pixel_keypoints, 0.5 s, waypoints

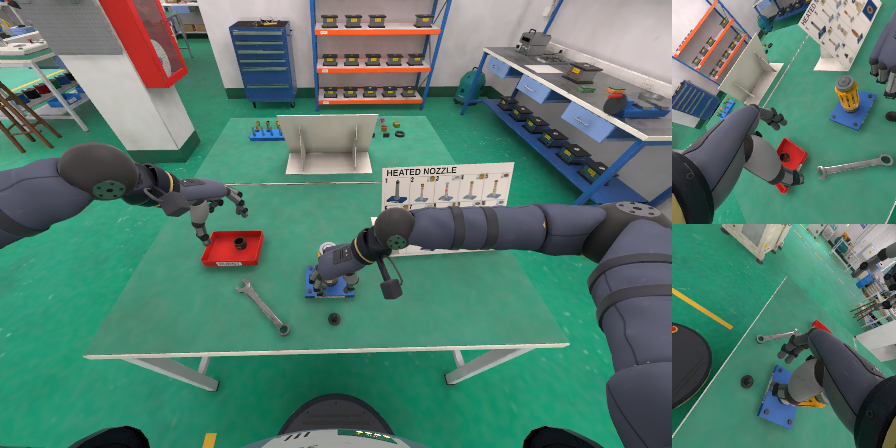R -2 150 541, 0 67 74, -100 1 -1, 38, tips 15 21 124, 24 73 125, 6 73 126, -10 40 66, -21 40 59. L -239 2 505, 0 67 74, -49 64 -58, 80, tips 15 1 125, 24 -94 126, 6 -94 125, -10 -41 67, -21 -39 60. Base. Head 0 48. Camera 685, 0 -67 -74

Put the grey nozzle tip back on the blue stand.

R499595678510620664488634635t500500500i500500500m500500500r500500499l500500500 L365432501t500500500i500500500m500500500r500500500l500500500 B500500500
